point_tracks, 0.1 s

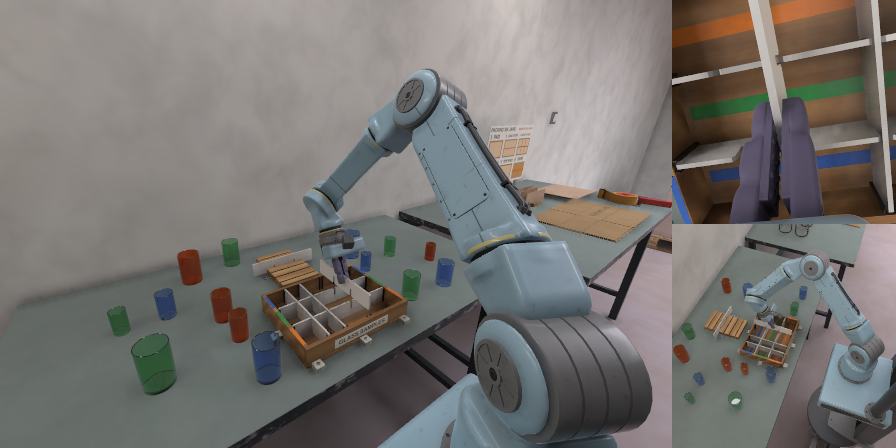R 17 131 729, 25 97 -4, -82 19 -55, 3. Base. Camera 476, 1 -94 -35
0: (329.6, 229.2, 0.734)
1: (345.6, 275.6, 0.735)
2: (338.0, 278.3, 0.723)
base: (0.000, 0.000, 0.000)

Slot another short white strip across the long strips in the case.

0: (329.5, 230.4, 0.734)
1: (345.1, 276.8, 0.735)
2: (338.5, 279.2, 0.725)
